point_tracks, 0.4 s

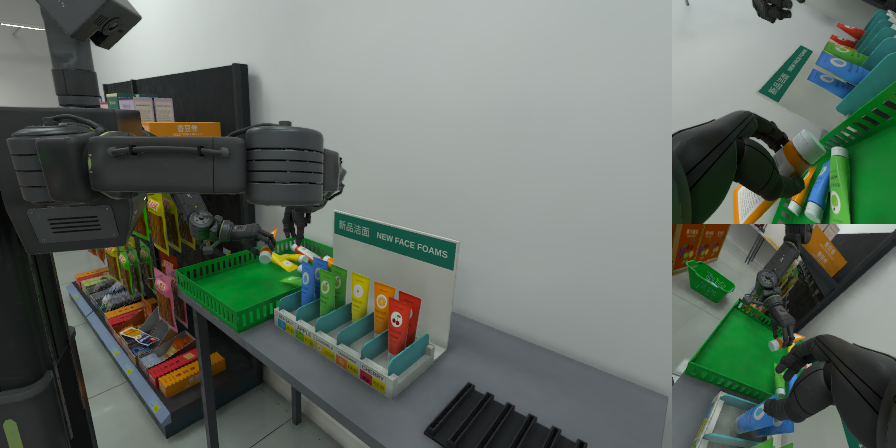R -98 31 871, -9 92 38, -49 -37 79, 32, tips 13 17 105, 20 62 106, 5 61 106, -9 34 55, -18 33 50. L -212 80 1114, 60 65 45, -80 49 36, 33, tips 13 -16 104, 20 -61 105, 5 -62 105, -8 -35 47, -18 -35 42. Base. Camera 535, 1 -96 -28
0: (296.4, 187.5, 0.826)
1: (298.1, 240.4, 0.851)
2: (289.4, 231.6, 0.892)
3: (0.013, 0.017, 0.105)
4: (0.020, 0.062, 0.106)
5: (0.005, 0.061, 0.106)
6: (-0.009, 0.034, 0.055)
7: (-0.018, 0.033, 0.050)
10: (236.6, 223.4, 1.060)
11: (259.0, 253.2, 1.124)
12: (271.7, 245.2, 1.105)
13: (0.013, -0.016, 0.104)
14: (0.020, -0.061, 0.105)
15: (0.005, -0.062, 0.105)
16: (-0.008, -0.035, 0.047)
17: (-0.018, -0.035, 0.042)
base: (0.000, 0.000, 0.000)

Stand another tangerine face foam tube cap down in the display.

0: (281.2, 180.6, 0.829)
1: (284.3, 233.1, 0.858)
2: (270.1, 225.5, 0.888)
5: (0.005, 0.062, 0.106)
10: (228.0, 230.9, 1.028)
11: (260.4, 254.7, 1.086)
12: (266.9, 249.9, 1.061)
13: (0.014, -0.038, 0.099)
14: (0.019, -0.051, 0.103)
15: (0.005, -0.051, 0.102)
17: (-0.018, -0.036, 0.042)
